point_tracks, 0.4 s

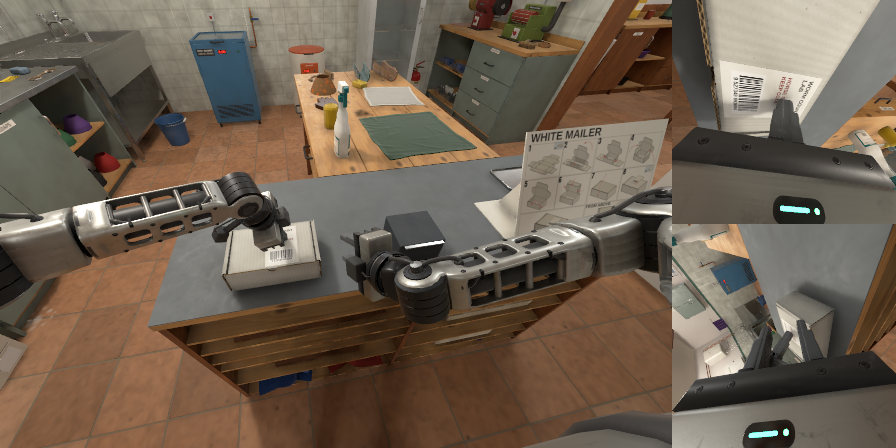R 25 49 507, -42 -19 89, 11 96 26, 35. L -131 30 602, 13 37 92, -24 -89 39, 0. Base. Head -10 46. Camera 540, 0 -70 -72
0: (381.3, 267.5, 0.400)
1: (345.7, 234.1, 0.499)
2: (348.4, 259.4, 0.514)
10: (261.0, 215.7, 0.491)
11: (280.4, 231.5, 0.606)
12: (281.6, 239.0, 0.598)
base: (0.000, 0.000, 0.000)
head: (-0.174, 0.802)

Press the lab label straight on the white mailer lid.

0: (408.5, 232.7, 0.394)
1: (367.0, 215.6, 0.502)
2: (370.8, 244.7, 0.506)
10: (260.8, 217.1, 0.490)
11: (280.3, 232.6, 0.604)
12: (281.6, 240.2, 0.596)
